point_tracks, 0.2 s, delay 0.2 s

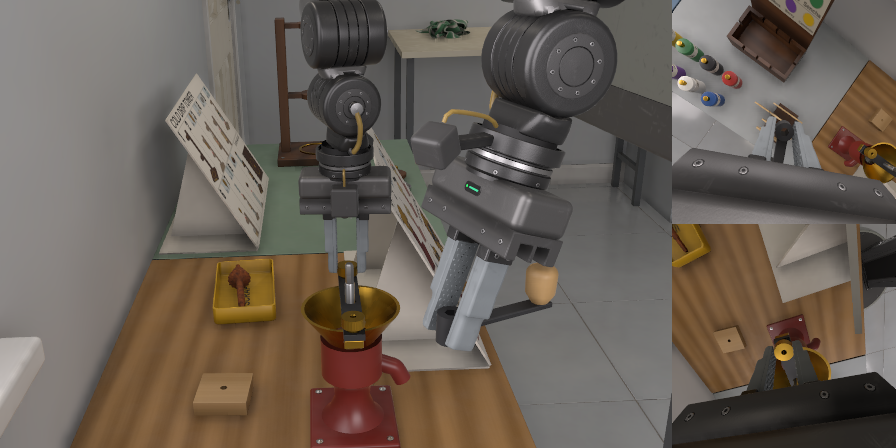R 14 48 1005, 3 93 37, 100 -1 -5, 25. L 88 77 606, -29 93 22, -42 -33 84, 23. Base. Camera 618, -3 -93 -38
0: (344.2, 170.9, 0.960)
1: (328.8, 260.5, 1.007)
2: (363.9, 260.3, 1.004)
10: (503.4, 175.9, 0.579)
11: (435.1, 311.1, 0.624)
12: (465.8, 335.9, 0.588)
base: (0.000, 0.000, 0.000)

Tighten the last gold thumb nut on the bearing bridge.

0: (344.3, 171.1, 0.960)
1: (341.5, 258.1, 1.013)
2: (351.1, 263.1, 0.998)
10: (503.5, 175.1, 0.579)
11: (443.1, 316.7, 0.614)
12: (457.3, 328.2, 0.597)
